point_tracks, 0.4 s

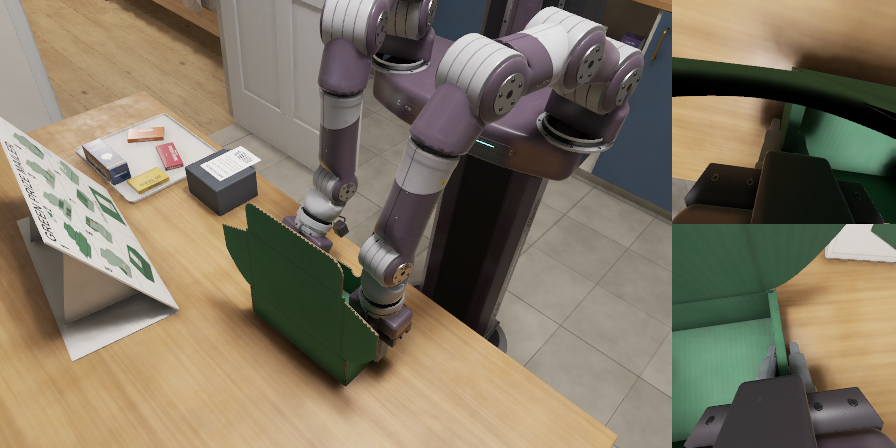R -106 111 1008, -47 83 28, -73 -55 40, 18. L 67 213 911, -3 73 68, -74 -47 48, 13. Base. Camera 1617, 3 -73 -68
0: (308.0, 229.1, 0.974)
1: (285.9, 287.6, 1.000)
2: (272.2, 275.8, 1.015)
10: (379.7, 303.0, 0.830)
11: (366.6, 341.6, 0.919)
12: (381.4, 352.8, 0.903)
base: (0.000, 0.000, 0.000)

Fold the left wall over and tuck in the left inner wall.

0: (309.5, 231.7, 0.981)
1: (285.4, 288.9, 1.007)
2: (272.9, 277.9, 1.020)
10: (385.5, 299.2, 0.833)
11: (363.0, 338.3, 0.920)
12: (384.6, 355.0, 0.898)
